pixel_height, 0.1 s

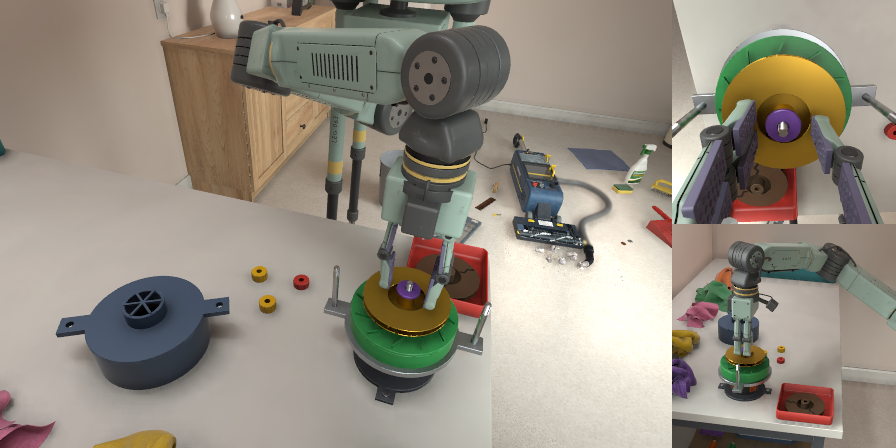R 105 340 351, 0 100 0, -94 0 35, 45. Base. Camera 489, 3 59 80, 100 -4 0

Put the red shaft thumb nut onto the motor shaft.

R410267167500495500496 B500500500
